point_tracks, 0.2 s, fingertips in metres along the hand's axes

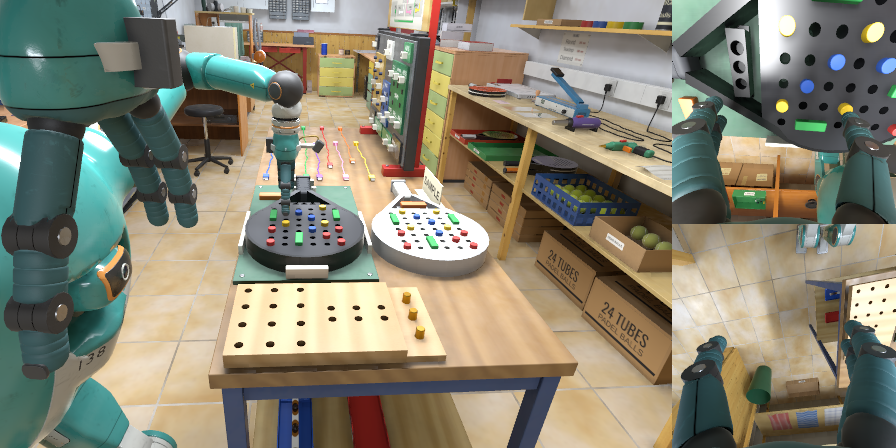R -128 20 256, -4 90 44, 4 -44 90, 126, tips 0 -75 146, 12 74 147, -12 74 147. L -114 -66 963, -5 89 45, 10 45 -89, 126, tips 0 75 145, 12 -74 147, -12 -74 146. Base. Camera 445, 4 -90 -44
0: (78.6, 41.5, 0.203)
1: (44.3, 338.7, 0.190)
2: (170.7, 207.3, 0.321)
3 thumb: (0.000, -0.075, 0.146)
4 index: (0.012, 0.074, 0.147)
5 middle: (-0.012, 0.074, 0.147)
10: (284.9, 143.0, 0.909)
11: (284.6, 207.6, 0.898)
12: (285.3, 182.7, 1.028)
13 thumb: (0.000, 0.075, 0.145)
14 index: (0.012, -0.074, 0.147)
15 middle: (-0.012, -0.074, 0.146)
base: (0.000, 0.000, 0.000)

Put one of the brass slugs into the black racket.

10: (287.1, 142.5, 0.903)
11: (286.6, 207.4, 0.892)
12: (287.5, 182.5, 1.021)
13 thumb: (0.000, 0.070, 0.145)
14 index: (0.012, -0.069, 0.147)
15 middle: (-0.012, -0.069, 0.146)
